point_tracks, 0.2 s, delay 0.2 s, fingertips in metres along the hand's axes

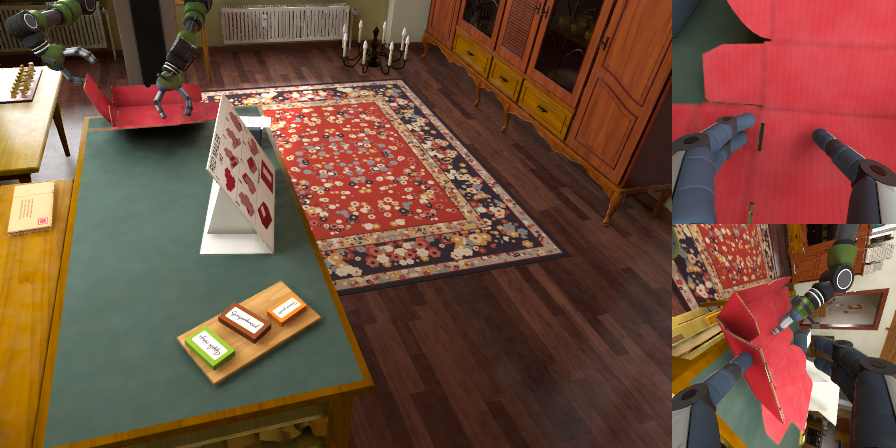R -874 -544 1889, 90 29 34, 44 -73 -52, 67, tips 0 -43 146, 12 41 147, -12 41 147. L -594 -408 1969, 17 98 8, -96 18 -20, 67, tips 0 40 145, 12 -39 147, -12 -48 146. Base. Camera 942, 6 -79 -61
0: (51.6, 55.7, 1.849)
1: (85.6, 79.9, 1.912)
2: (90.4, 58.2, 1.866)
3 thumb: (0.000, -0.043, 0.146)
4 index: (0.012, 0.041, 0.147)
5 middle: (-0.012, 0.041, 0.147)
10: (167.9, 79.8, 1.960)
11: (162.0, 114.1, 1.960)
12: (186.1, 110.8, 1.978)
13 thumb: (0.000, 0.040, 0.145)
14 index: (0.012, -0.039, 0.147)
15 middle: (-0.012, -0.048, 0.146)
base: (0.000, 0.000, 0.000)

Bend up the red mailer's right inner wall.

0: (84.5, 51.2, 1.867)
1: (117.4, 74.7, 1.929)
2: (122.5, 53.6, 1.884)
3 thumb: (0.000, -0.041, 0.145)
4 index: (0.012, 0.041, 0.146)
5 middle: (-0.012, 0.041, 0.146)
10: (168.7, 83.3, 1.971)
11: (163.7, 117.5, 1.975)
12: (186.6, 114.1, 1.991)
13 thumb: (0.000, 0.040, 0.146)
15 middle: (-0.012, -0.041, 0.147)
